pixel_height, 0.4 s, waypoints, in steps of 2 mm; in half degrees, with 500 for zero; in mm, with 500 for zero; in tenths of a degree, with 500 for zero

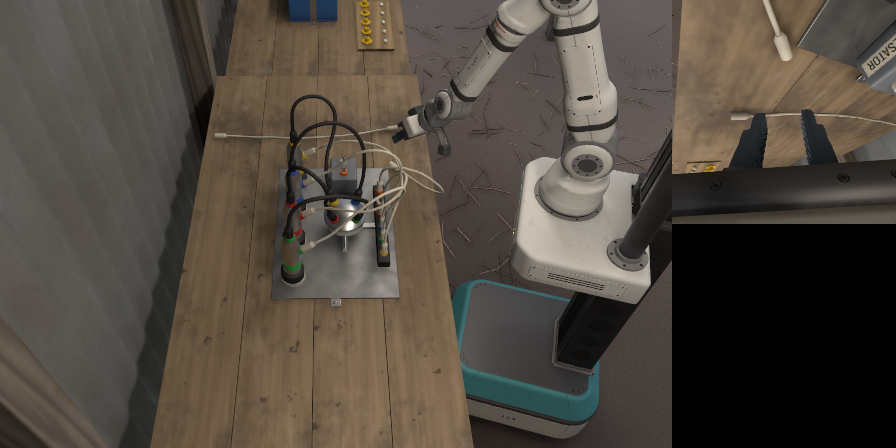R 178 1100 1196, -42 81 40, -82 -15 -55, 32. Base. Camera 2057, 0 77 63, 100 0 0

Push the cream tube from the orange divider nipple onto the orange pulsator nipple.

R396156450515474488500 B500500500
